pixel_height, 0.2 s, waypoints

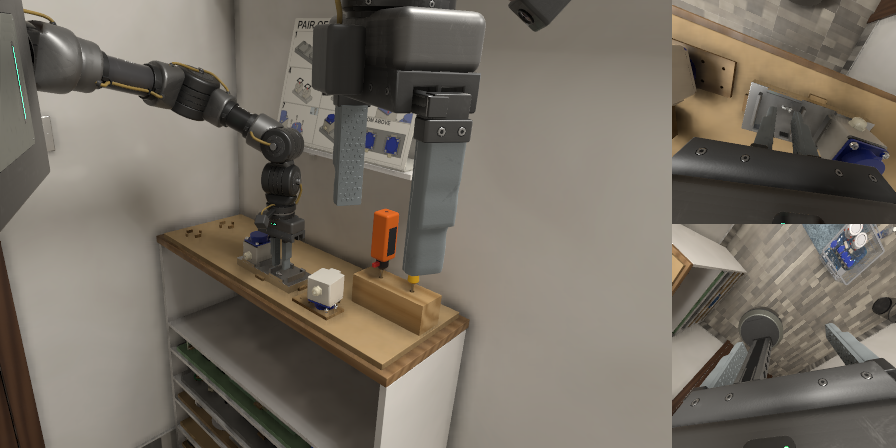R 33 103 293, 0 100 0, 32 0 -95, 110. L -109 500 1045, 0 100 0, -79 0 61, 22. Base. Camera 570, 2 35 94, 100 -5 0

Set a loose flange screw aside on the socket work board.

R379215467 L279263064500498500500
